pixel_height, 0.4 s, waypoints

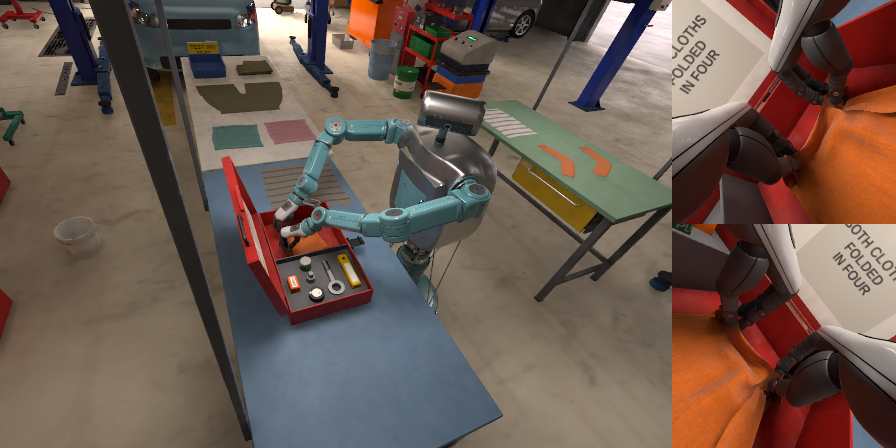R -139 990 988, -14 99 -6, -75 -15 -65, 0, tips 19 41 123, 22 54 125, 5 45 125. L -103 988 892, -14 99 -6, 99 14 0, 0, tips 17 -37 124, 22 -50 126, 4 -44 124. Base. Camera 1030, 6 68 73, 100 -9 0

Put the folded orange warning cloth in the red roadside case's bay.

R278231031500500500500t501532482i497478488m500489493 L284249032500500500501t503463481i496528485m502510494
